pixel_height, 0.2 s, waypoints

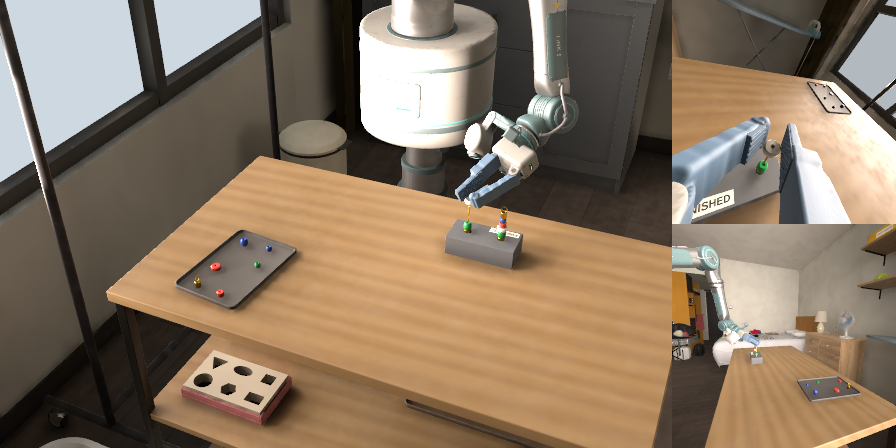R 224 861 1367, -75 46 -48, -57 -8 82, 19. Base. Camera 989, -2 56 83, 100 3 0

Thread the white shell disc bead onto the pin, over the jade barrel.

R463196123500500500497 B500500500
